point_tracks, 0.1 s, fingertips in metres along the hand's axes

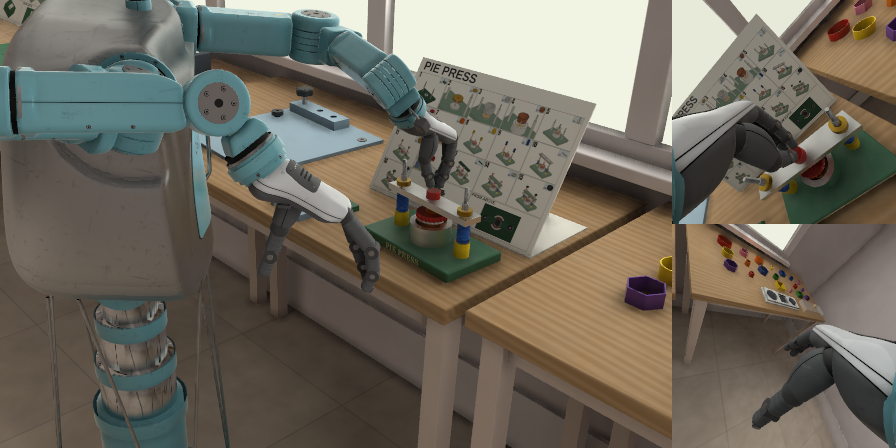R -22 53 913, -2 90 44, 99 8 -12, 96, tips 15 -12 123, 21 106 124, 4 106 125. L 177 -79 1452, -1 90 44, -79 26 -55, 1, tips 15 -37 124, 24 -52 126, 7 -53 125. Base. Camera 710, 1 -90 -44
0: (315.7, 171.9, 0.860)
1: (264.8, 266.1, 0.920)
2: (366.4, 274.7, 0.906)
3 thumb: (0.015, -0.012, 0.123)
4 index: (0.021, 0.106, 0.124)
5 middle: (0.004, 0.106, 0.125)
10: (438.0, 114.6, 1.399)
11: (429.6, 180.0, 1.446)
12: (438.0, 177.3, 1.458)
13 thumb: (0.015, -0.037, 0.124)
14 index: (0.024, -0.052, 0.126)
15 middle: (0.007, -0.053, 0.125)
base: (0.000, 0.000, 0.000)

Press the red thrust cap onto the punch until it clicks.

0: (315.6, 171.7, 0.860)
1: (264.8, 265.9, 0.920)
2: (366.3, 274.5, 0.906)
10: (437.9, 116.8, 1.401)
11: (429.5, 182.1, 1.448)
12: (437.8, 179.4, 1.460)
13 thumb: (0.015, -0.041, 0.124)
14 index: (0.024, -0.050, 0.125)
15 middle: (0.007, -0.050, 0.125)
